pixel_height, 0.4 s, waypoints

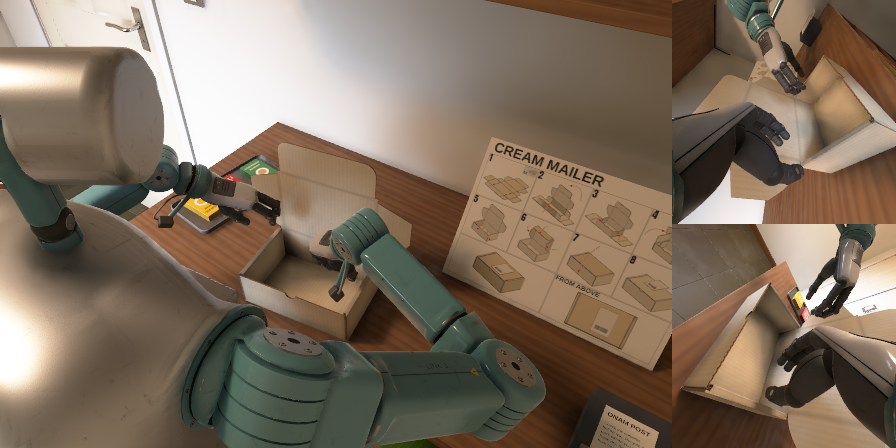R -15 733 671, 26 94 24, -73 3 69, 36, tips 15 21 124, 21 72 125, 4 72 125. L -180 702 785, 28 90 32, -96 23 18, 43, tips 15 -18 124, 21 -76 125, 4 -76 125. Base. Camera 847, -2 68 74, 100 3 0

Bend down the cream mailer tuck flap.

R314271113470532518501t500500500i500501500m500501500 L250206179459472486501t500500500i500500500m500500500 B500500500
